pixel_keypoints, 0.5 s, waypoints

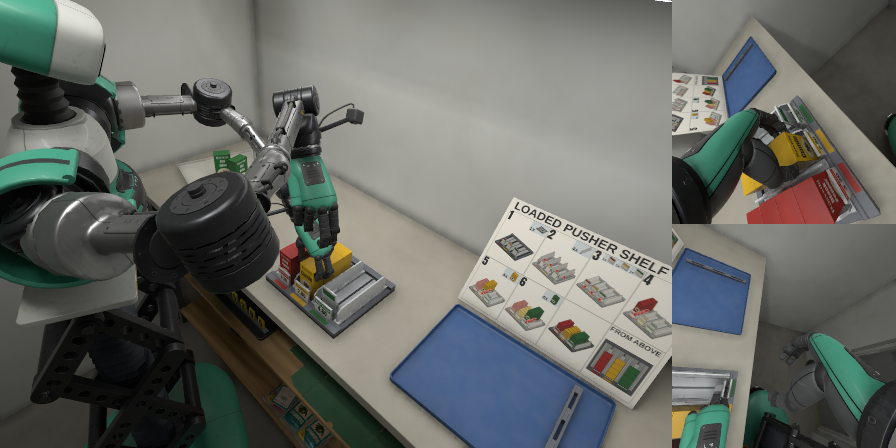R -30 5 721, -8 69 72, 34 70 -63, 51, tips 15 14 124, 24 80 126, 6 80 125, -10 40 66, -22 39 60. L -60 108 964, -8 68 73, -69 -57 45, 45, tips 15 -17 124, 24 -77 125, 6 -77 125, -10 -43 56, -22 -42 51. Base. Camera 772, 6 -80 -60

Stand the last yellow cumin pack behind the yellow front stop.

R486428500477484498488522503t500500500i500501500m500501500r500500500l500500499 L477520506467561498480579505t502459486i498523495m500522493r500500500l501501500 B500500500
